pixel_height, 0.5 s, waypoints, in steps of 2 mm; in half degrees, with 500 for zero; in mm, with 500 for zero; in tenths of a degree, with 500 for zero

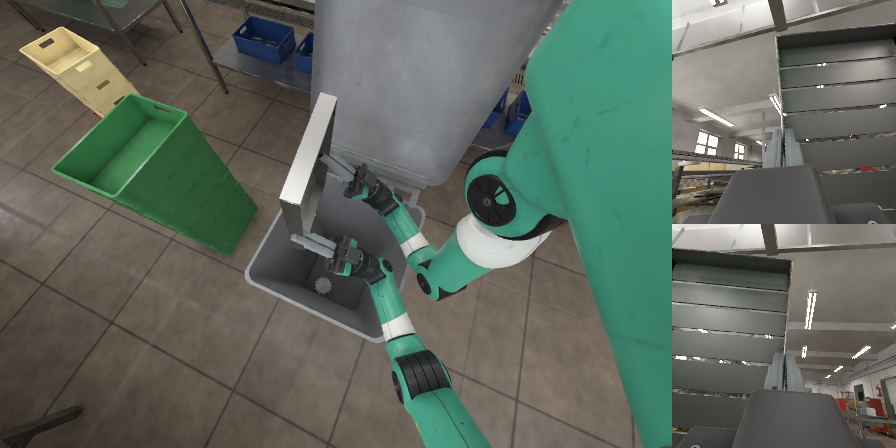R -24 419 330, -73 -66 18, 25 -1 97, 3. L -73 419 139, -73 -65 19, 25 -1 97, 3. Base. Camera 1545, 0 93 36, 100 0 0

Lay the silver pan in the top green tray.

R308154560490499459497 L282232559490500463497 B500500500
